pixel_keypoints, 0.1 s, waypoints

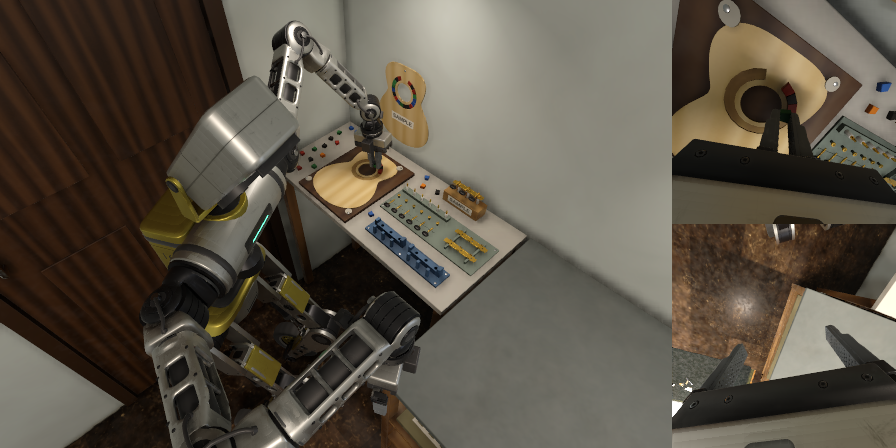R 94 267 723, 8 65 76, 31 -74 60, 110. L 130 -199 1348, 15 68 72, 83 31 -47, 13. Base. Camera 950, -8 -65 -76

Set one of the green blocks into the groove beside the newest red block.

L536370497542418497537415494 B500500500
